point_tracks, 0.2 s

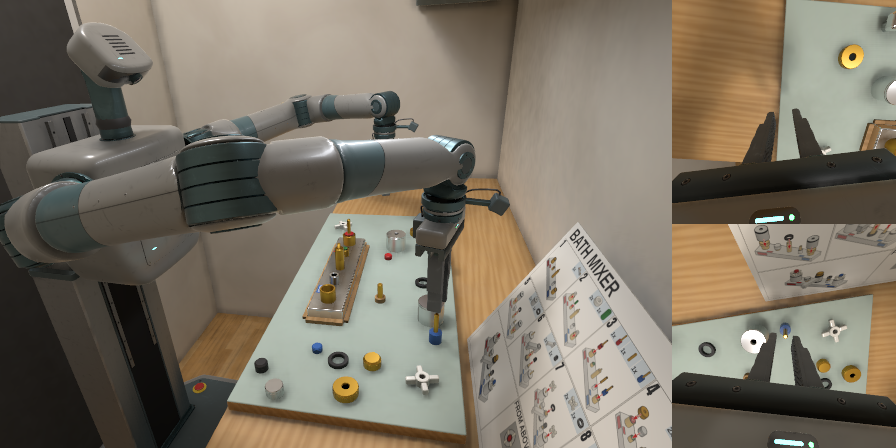R 183 137 731, 6 91 42, -49 39 -78, 25. L 154 -108 1269, 6 91 42, 1 42 -91, 29. Base. Camera 556, -5 -91 -42
0: (440.1, 240.0, 0.681)
1: (440.2, 292.4, 0.749)
2: (432.8, 305.9, 0.713)
10: (383.8, 151.1, 1.219)
11: (385.0, 191.3, 1.247)
12: (383.1, 186.0, 1.291)
base: (0.000, 0.000, 0.000)

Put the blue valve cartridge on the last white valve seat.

0: (439.9, 246.0, 0.684)
1: (440.1, 297.7, 0.752)
2: (432.7, 311.4, 0.717)
